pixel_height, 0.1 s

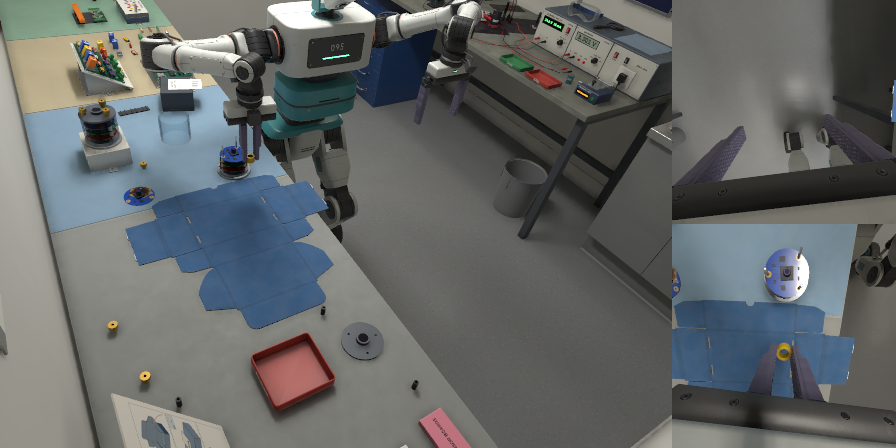R -148 804 1118, 0 100 0, 91 0 41, 22. L 384 713 1284, 0 100 0, -86 0 -51, 128. Base. Camera 948, 8 68 73, 99 -11 0

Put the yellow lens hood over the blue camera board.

R249155144500500500478 L435114235500500500500 B455500500
